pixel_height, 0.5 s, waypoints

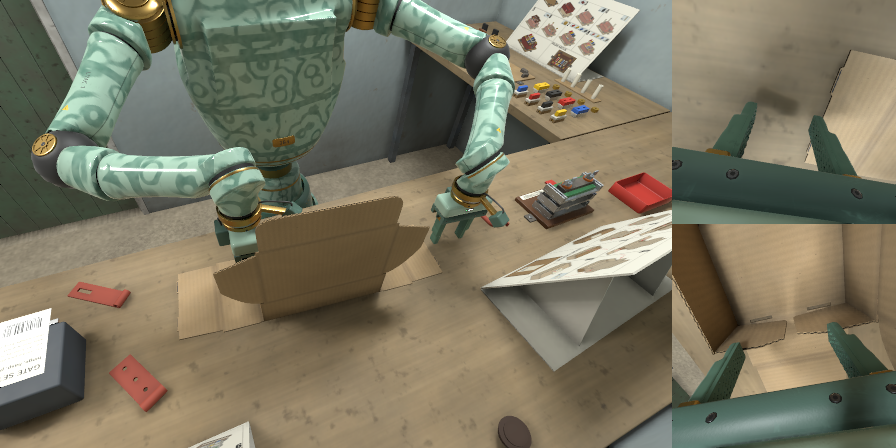R -132 540 384, 0 100 1, 30 1 -95, 88. L 292 594 513, -2 100 -1, -95 -2 -31, 56. Base. Camera 624, 4 74 67, 100 -6 0

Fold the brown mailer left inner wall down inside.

R250263075501500501501 L444241009500500500500 B500500500
